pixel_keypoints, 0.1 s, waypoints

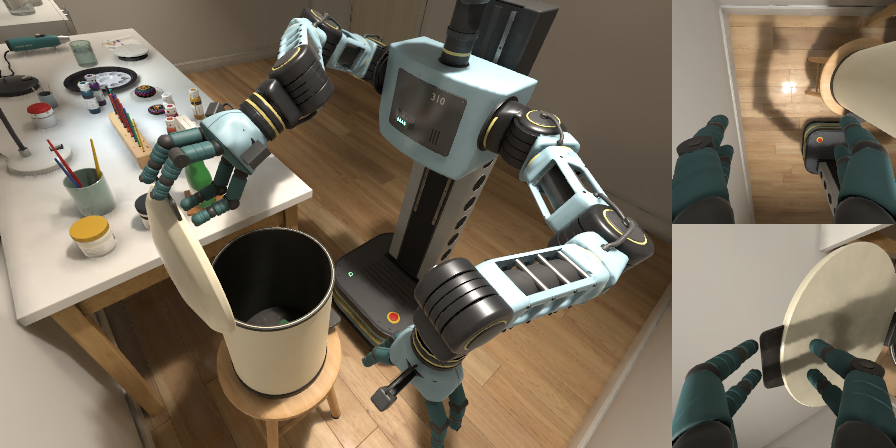R -202 -35 435, -71 70 -9, 31 42 85, 52, tips 19 -34 131, 19 34 131, -19 34 131, -19 -34 131. L 103 232 479, -7 71 71, -63 -58 52, 112, tips 19 66 131, 19 -66 131, -19 -66 131, -19 66 131. Camera 1360, 7 -71 -70

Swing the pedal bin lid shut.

R423364534339436542373474529t500499500i500500500m500501500r500500500 L594687501540689500609806500
